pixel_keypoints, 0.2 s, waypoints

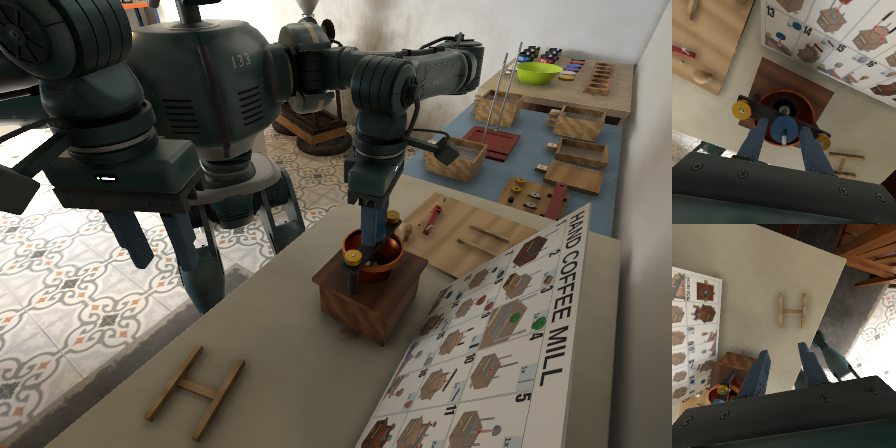R -178 33 351, 1 79 62, -100 -5 8, 40. L 59 5 520, 2 79 62, -40 57 -72, 44. Base. Camera 512, -2 -79 -62

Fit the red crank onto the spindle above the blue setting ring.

R283387500 L542394496530520496544484497 B500500500
